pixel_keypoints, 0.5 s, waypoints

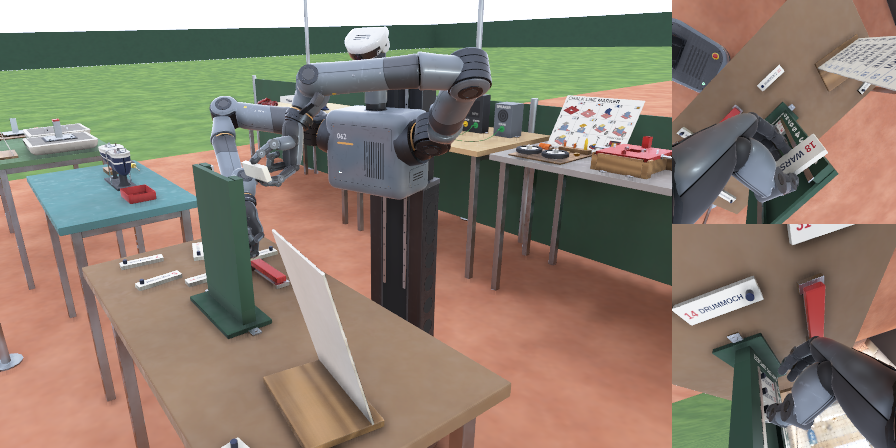R -260 56 1336, -22 41 -88, 58 79 23, 45, tips 17 16 124, 26 76 124, 6 78 125, -13 40 67. L -166 -120 1137, -80 46 -38, -31 -87 -39, 27, tips 17 -25 123, 26 -69 125, 6 -69 124, -13 -42 57. Base. Camera 612, -3 -94 -34

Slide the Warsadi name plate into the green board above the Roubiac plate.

R386491525370518527391539538t500500500i500500500m500500500r500500499 L438382518389384507391406501t500487497i499508498m500505499r500499499 B500500500
